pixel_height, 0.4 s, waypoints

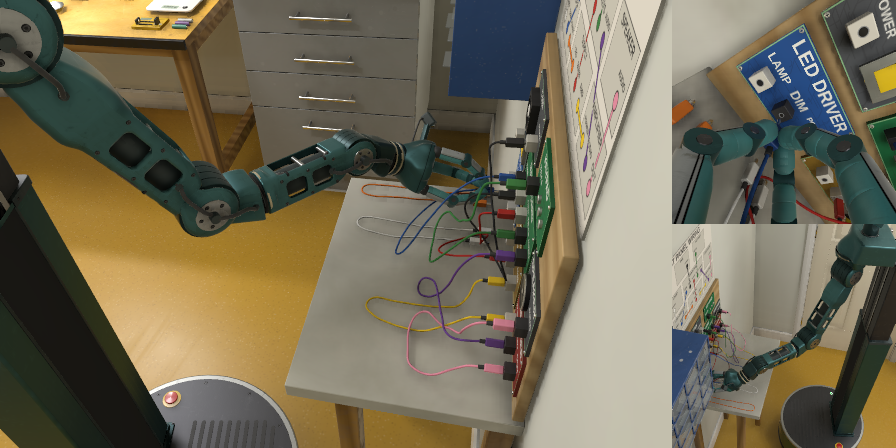R 214 665 774, 94 24 -23, -9 -48 -87, 4, tips 0 -15 152, 3 2 150, -11 6 152. Camera 746, -4 69 72, 100 6 0

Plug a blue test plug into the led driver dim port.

R486184081501502499496t500503499i500500499m504498498
